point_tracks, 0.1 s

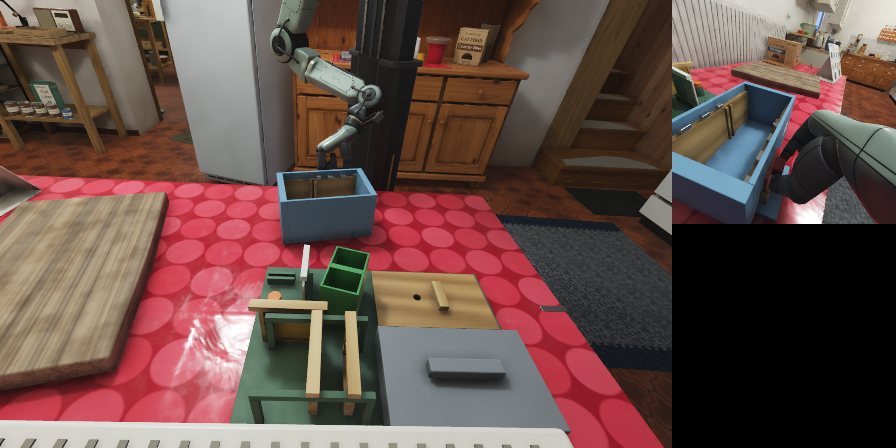R -7 -129 924, 2 97 23, -98 7 -20, 12, tips 19 35 148, 21 78 150, 8 54 76, -13 52 67. Base. Camera 539, 5 -80 -60
0: (331.9, 138.5, 0.897)
1: (337.9, 179.8, 0.928)
2: (327.6, 180.2, 0.921)
3: (0.019, 0.035, 0.148)
4: (0.021, 0.078, 0.150)
5: (0.008, 0.054, 0.076)
6: (-0.013, 0.052, 0.067)
base: (0.000, 0.000, 0.000)

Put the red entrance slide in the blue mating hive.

0: (331.9, 138.5, 0.897)
1: (339.3, 179.7, 0.928)
2: (326.2, 180.2, 0.920)
3: (0.019, 0.030, 0.148)
4: (0.020, 0.083, 0.150)
5: (0.008, 0.053, 0.081)
6: (-0.013, 0.049, 0.074)
